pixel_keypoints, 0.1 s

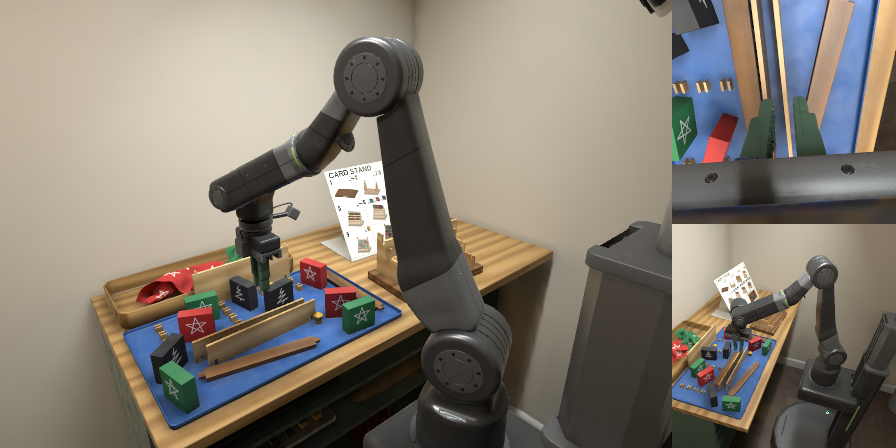R -162 127 947, 2 93 37, 63 27 -73, 15. Base. Camera 618, -2 -93 -36

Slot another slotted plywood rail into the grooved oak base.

R421532514 B500500500
